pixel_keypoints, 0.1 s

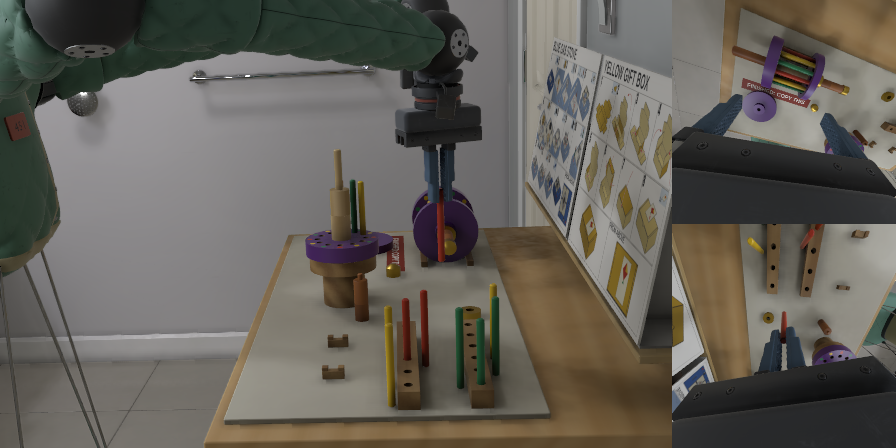R 147 -44 1287, 6 97 25, -97 12 -23, 8. L 166 -173 1666, 5 96 26, 4 26 -97, 110. Camera 509, -5 -97 -26

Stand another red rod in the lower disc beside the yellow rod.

R576311534585433532572435534 L588259500594366500585350500
